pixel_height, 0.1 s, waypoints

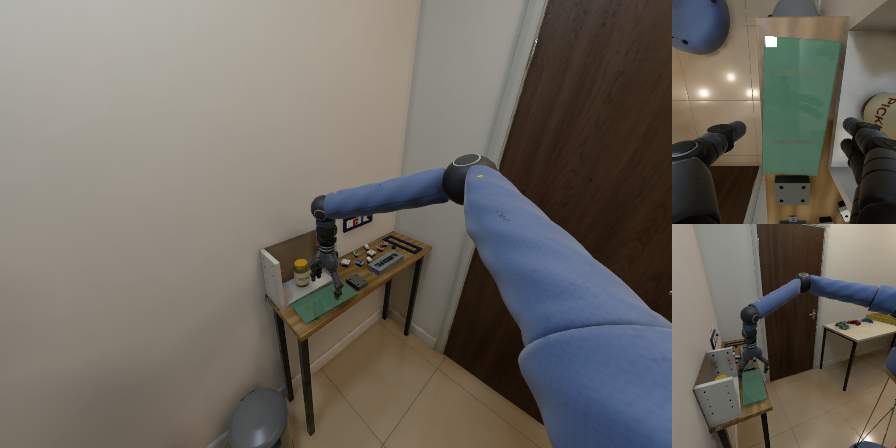R -35 623 732, 0 100 0, -61 0 79, 127, tips 0 -61 176, 15 87 177, -15 89 177. Base. Camera 730, 0 42 91, 100 0 0

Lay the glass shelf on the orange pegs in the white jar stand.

R327286106500500501502t500499501i500502500m500502500 B500500500
